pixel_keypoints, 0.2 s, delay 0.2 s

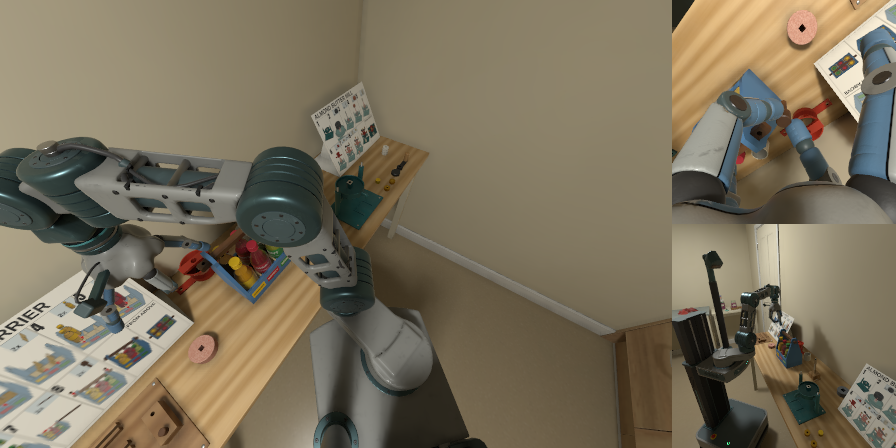R -353 120 462, -1 61 79, -86 -41 30, 11, tips 0 -14 157, 99 0 155, 0 16 157, -100 0 155. Base. Camera 733, 0 -60 -80

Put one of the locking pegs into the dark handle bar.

R320492612356543595351537588t500506497i499500500m500491495r500500500 B500500500
